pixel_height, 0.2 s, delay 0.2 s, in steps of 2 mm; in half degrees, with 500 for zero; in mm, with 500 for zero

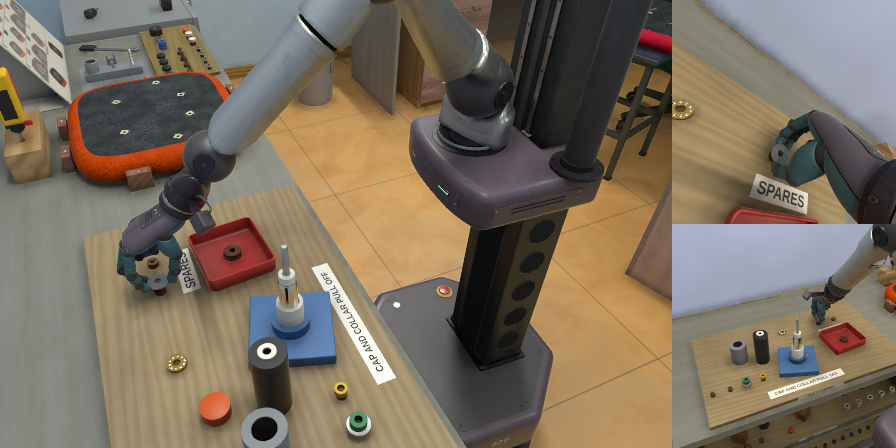R -295 652 625, -3 100 -1, -95 -3 -30, 27, tips 14 25 125, 24 66 126, 6 67 125, -10 40 60, -21 39 54. Camera 1478, 0 65 76, 100 0 0

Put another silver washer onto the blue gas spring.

R178258446500494500485t501507499i499494499m501498500r500501499l500501498
